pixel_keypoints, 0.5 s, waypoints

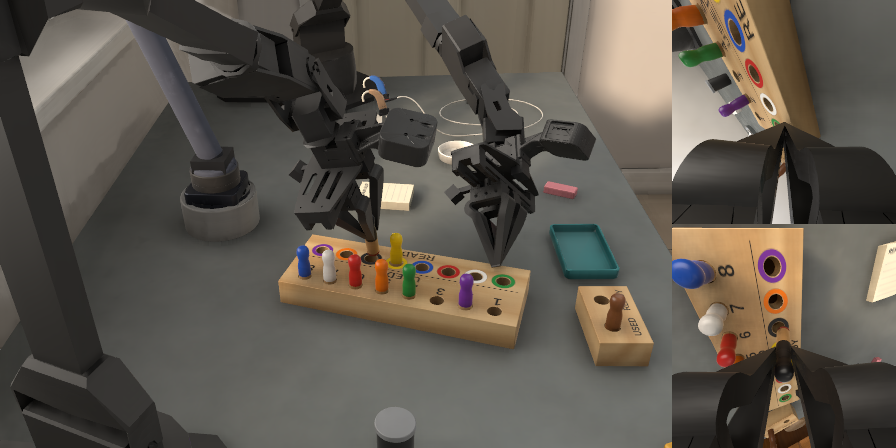R 39 4 778, 39 68 62, 33 -73 60, 12. L 180 35 783, -5 92 -39, 60 34 72, 0. Camera 494, -5 -85 -53

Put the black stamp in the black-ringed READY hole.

R490386503530519506536497498 L656404500
